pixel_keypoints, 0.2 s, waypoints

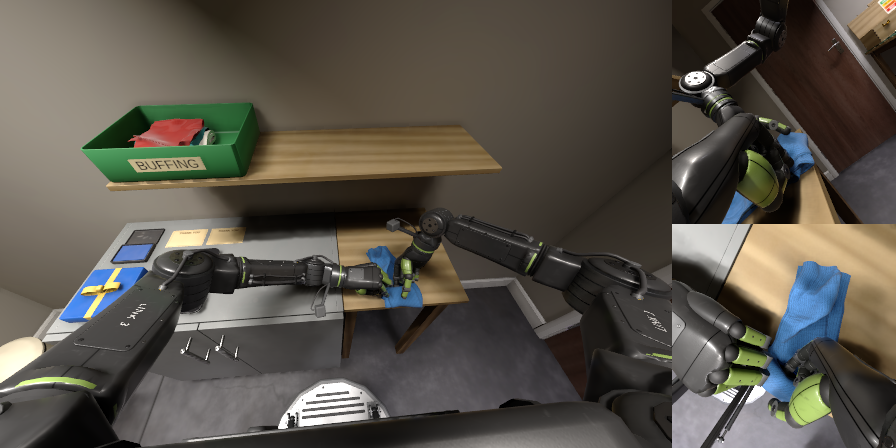R 182 191 633, -19 98 -9, -12 7 99, 19, tips 15 23 124, 15 71 126, 6 43 74, -10 40 66, -21 39 60. L 142 200 642, 66 52 53, -74 40 53, 0, tips 21 -44 80, 17 -47 124, 6 -43 74, -10 -40 66, -22 -38 60. Base. Camera 1441, 0 -67 -75

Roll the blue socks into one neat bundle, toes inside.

R569534504566598498559593511t500500500i500500500m500500500r500500500l500500499 L523578502t500499501i499500500m500500500r500500500l500500500 B500500500
